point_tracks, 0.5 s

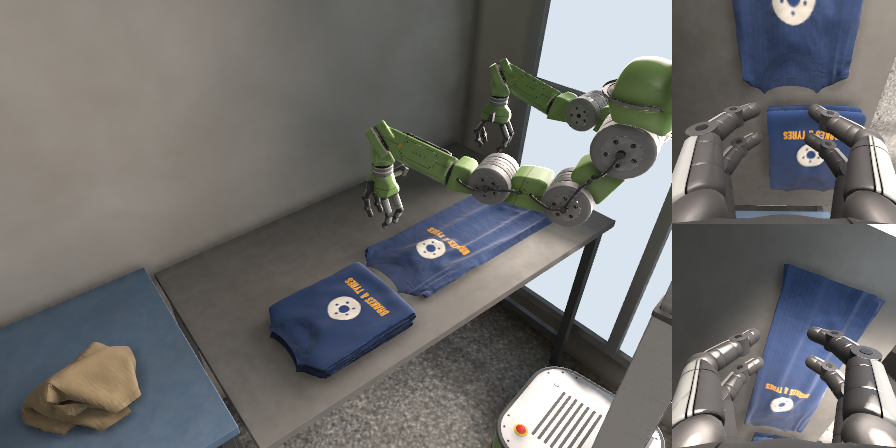R 545 -282 1770, 5 79 61, 81 33 -49, 50, tips 18 -33 147, 18 33 147, -18 33 147, -18 -33 147. L 135 -23 1472, 6 79 61, 56 48 -68, 50, tips 18 33 146, 18 -33 147, -18 -33 147, -18 33 146. Base. Camera 1106, -6 -79 -60
0: (495.8, 110.6, 1.697)
1: (481.4, 140.0, 1.788)
2: (500.6, 144.9, 1.753)
3: (0.018, -0.033, 0.147)
4: (0.018, 0.033, 0.147)
5: (-0.018, 0.033, 0.147)
6: (-0.018, -0.033, 0.147)
10: (381.4, 180.2, 1.399)
11: (389.1, 220.8, 1.448)
12: (374.1, 209.5, 1.496)
13: (0.018, 0.033, 0.146)
14: (0.018, -0.033, 0.147)
15: (-0.018, -0.033, 0.147)
16: (-0.018, 0.033, 0.146)
base: (0.000, 0.000, 0.000)

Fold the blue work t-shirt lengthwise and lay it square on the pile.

0: (495.9, 110.6, 1.698)
1: (481.4, 139.9, 1.788)
2: (500.8, 144.9, 1.753)
5: (-0.018, 0.034, 0.147)
10: (381.5, 180.0, 1.399)
11: (389.2, 220.6, 1.448)
12: (374.2, 209.3, 1.496)
14: (0.018, -0.032, 0.147)
base: (0.030, -0.062, 0.273)
